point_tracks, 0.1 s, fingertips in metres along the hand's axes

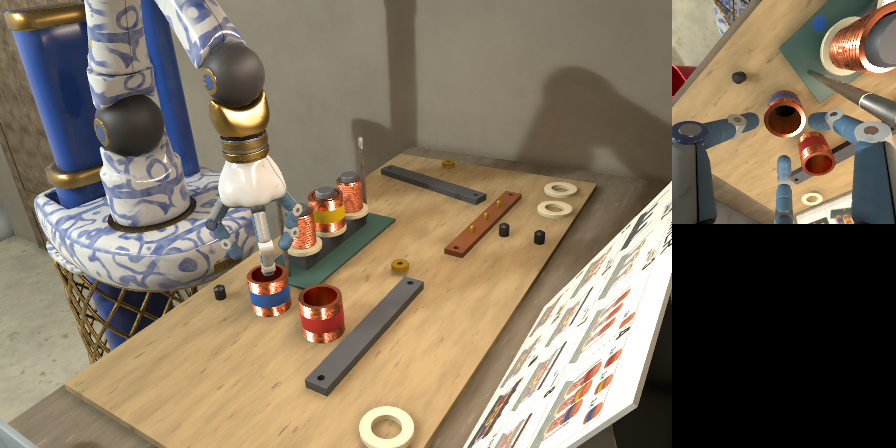R -102 44 802, 8 89 45, 96 4 -26, 62, tips 0 -39 141, 33 19 141, -34 20 141. Base. Camera 498, -9 -88 -46
0: (249.4, 175.4, 0.747)
1: (235.6, 252.8, 0.812)
2: (289.7, 256.1, 0.791)
3 thumb: (0.000, -0.039, 0.141)
4 index: (0.033, 0.019, 0.141)
5 middle: (-0.034, 0.020, 0.141)
base: (0.000, 0.000, 0.000)

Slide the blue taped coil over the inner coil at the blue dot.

0: (250.1, 178.1, 0.750)
1: (235.4, 255.0, 0.815)
2: (291.2, 258.5, 0.793)
3 thumb: (0.000, -0.041, 0.144)
4 index: (0.036, 0.021, 0.143)
5 middle: (-0.036, 0.021, 0.143)
